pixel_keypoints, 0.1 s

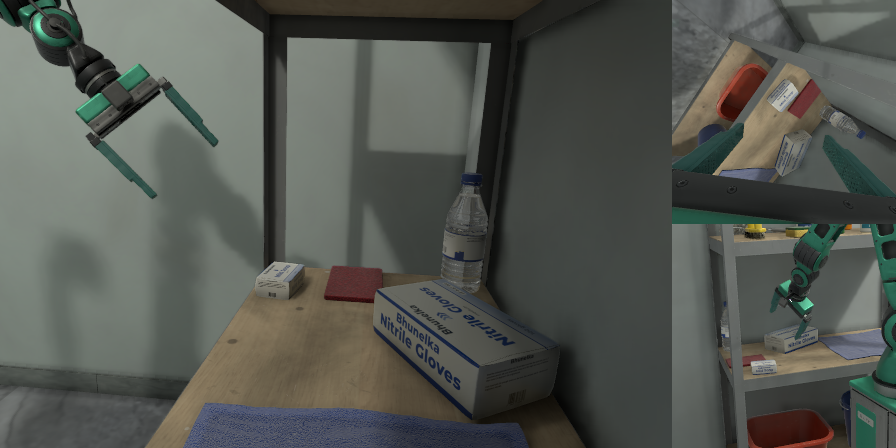R -269 -103 776, 66 73 20, 68 -69 25, 128. Camera 347, 4 -97 -25

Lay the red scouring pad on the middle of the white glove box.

R306348499328469525390382497
